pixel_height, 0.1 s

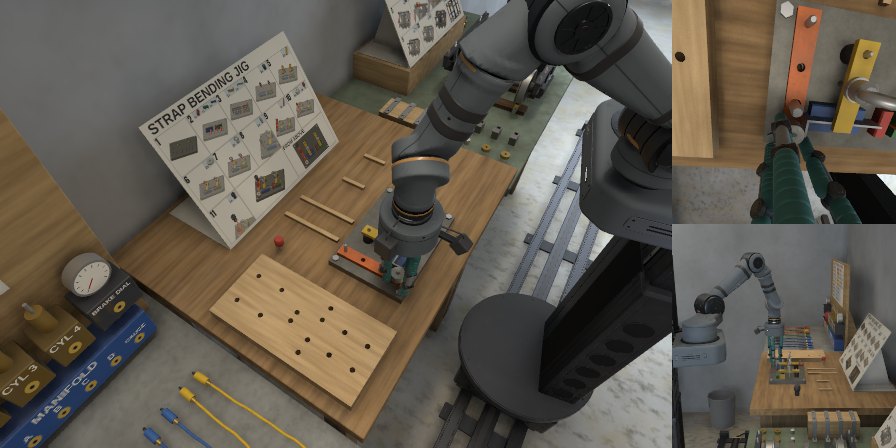R 110 700 437, 0 100 0, -28 0 96, 35. Base. Camera 741, -1 77 63, 100 2 0

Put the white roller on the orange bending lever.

R399277041500500500511
